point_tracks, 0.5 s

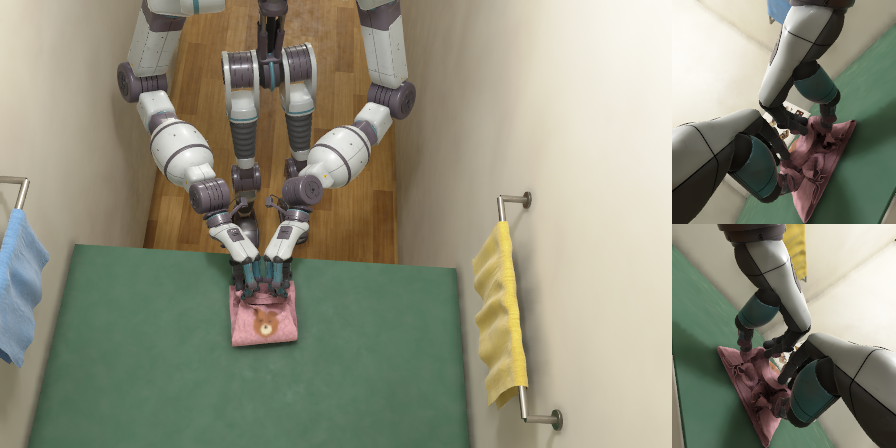R -234 164 1612, -1 94 35, 64 28 -71, 25, tips 21 35 153, 30 80 155, 6 81 155. L -139 160 1623, 3 93 36, 34 -35 87, 26, tips 21 -35 153, 30 -82 155, 6 -81 154. Base. Camera 2385, 11 -45 -88
0: (241.9, 243.6, 1.570)
1: (238.9, 283.9, 1.628)
2: (248.5, 290.1, 1.596)
3: (0.021, 0.035, 0.153)
4: (0.030, 0.080, 0.155)
5: (0.006, 0.081, 0.155)
10: (277.9, 242.3, 1.580)
11: (284.7, 281.4, 1.643)
12: (277.3, 289.1, 1.603)
13: (0.021, -0.035, 0.153)
14: (0.030, -0.082, 0.155)
15: (0.006, -0.081, 0.154)
base: (0.000, 0.000, 0.000)

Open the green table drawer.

0: (241.9, 242.4, 1.570)
1: (239.0, 282.7, 1.628)
2: (248.4, 288.8, 1.597)
3: (0.022, 0.035, 0.153)
4: (0.030, 0.081, 0.155)
5: (0.006, 0.080, 0.155)
10: (277.8, 241.4, 1.580)
11: (284.6, 280.6, 1.643)
12: (277.3, 288.2, 1.603)
14: (0.030, -0.080, 0.155)
15: (0.006, -0.081, 0.155)
